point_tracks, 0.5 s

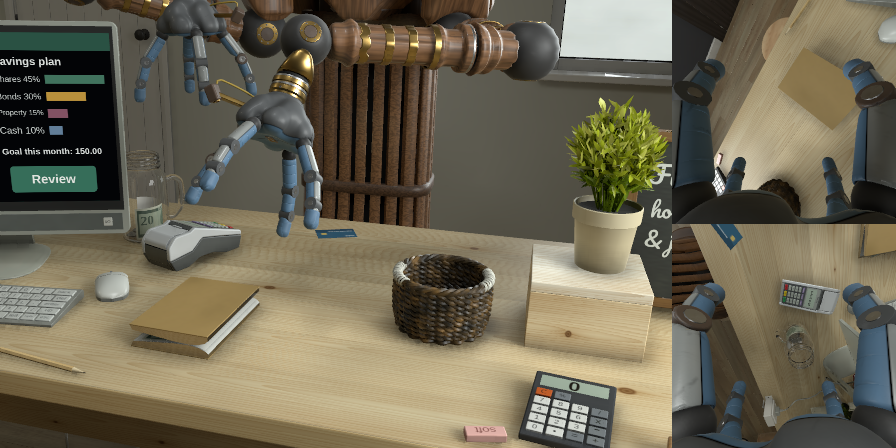R -277 -265 1431, 2 96 29, -95 11 -29, 195, tips 0 -110 179, 109 0 179, 0 109 179, -109 0 179. L -131 -28 1092, -29 94 -19, -87 -17 47, 195, tips 0 110 179, 110 0 179, 0 -110 179, -110 0 179. Camera 526, 2 -95 -32
0: (191.1, 27.3, 1.396)
1: (249.1, 87.0, 1.462)
2: (140.0, 92.9, 1.399)
3: (0.000, -0.110, 0.179)
4: (0.109, 0.000, 0.179)
5: (0.000, 0.109, 0.179)
6: (-0.109, 0.000, 0.179)
10: (273.3, 132.6, 1.115)
11: (193.9, 193.8, 1.143)
12: (309.0, 216.9, 1.042)
13: (0.000, 0.110, 0.179)
14: (0.110, 0.000, 0.179)
15: (0.000, -0.110, 0.179)
16: (-0.110, 0.000, 0.179)

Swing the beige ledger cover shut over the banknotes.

done
